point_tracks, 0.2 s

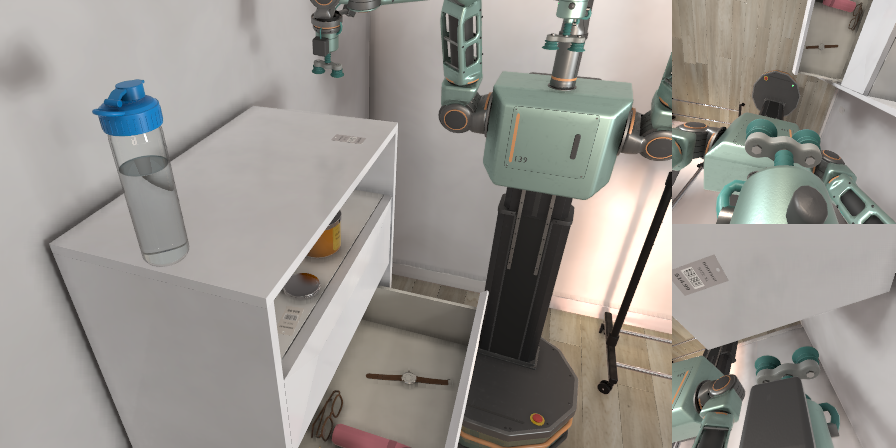R -19 -357 1193, 1 73 68, -92 -26 29, 40. L 454 -350 1009, 3 84 54, -91 -20 36, 40. Camera 1794, -3 -84 -54
0: (325.9, 20.9, 1.111)
1: (338.6, 74.1, 1.184)
2: (315.3, 69.7, 1.201)
10: (576.2, -18.0, 0.944)
11: (546.3, 46.7, 1.019)
12: (578.5, 49.1, 0.998)

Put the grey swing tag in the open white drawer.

0: (325.1, 34.4, 1.099)
1: (336.0, 87.9, 1.172)
2: (312.4, 82.6, 1.187)
10: (576.1, -17.9, 0.944)
11: (546.2, 46.8, 1.019)
12: (578.4, 49.2, 0.998)
